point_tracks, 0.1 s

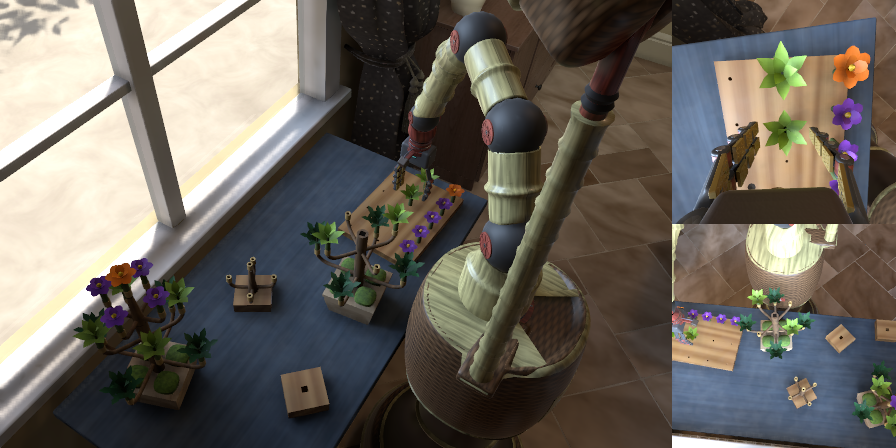R 233 -107 1834, -3 67 74, 81 46 -38, 80. Base. Camera 1390, 3 -66 -75
0: (416.1, 158.7, 1.745)
1: (397.2, 181.0, 1.853)
2: (425.1, 195.2, 1.815)
base: (0.000, 0.000, 0.000)

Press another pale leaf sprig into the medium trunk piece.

0: (415.9, 160.2, 1.748)
1: (397.1, 182.3, 1.856)
2: (424.9, 196.4, 1.818)
